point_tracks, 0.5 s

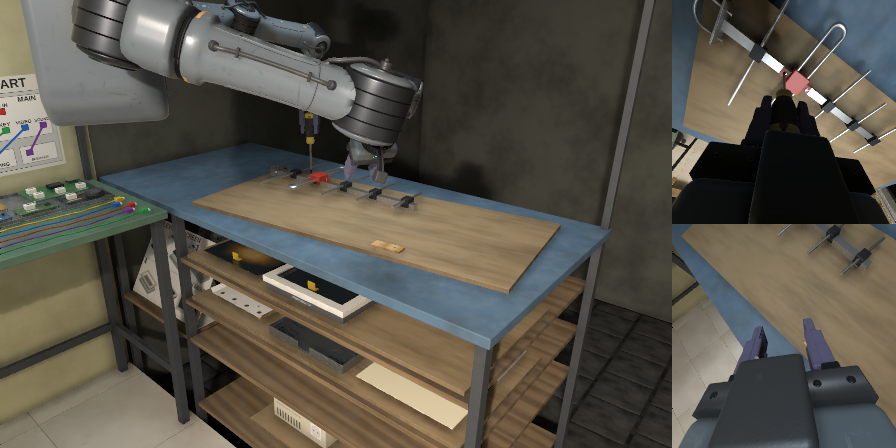R 57 -123 1249, -22 40 89, 95 -12 29, 50. L -84 -306 1742, 0 93 38, 97 8 -22, 33. Base. Camera 568, 0 -93 -38
0: (374.2, 142.3, 1.142)
1: (345.2, 171.5, 1.238)
2: (373.6, 168.5, 1.259)
10: (308.3, 90.5, 1.697)
11: (317.0, 128.7, 1.736)
12: (301.3, 127.9, 1.748)
base: (0.000, 0.000, 0.000)

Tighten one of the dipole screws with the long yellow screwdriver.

0: (374.1, 142.3, 1.142)
1: (345.2, 171.4, 1.238)
2: (373.7, 168.5, 1.259)
10: (308.2, 92.7, 1.700)
11: (315.6, 130.6, 1.741)
12: (302.6, 130.2, 1.748)
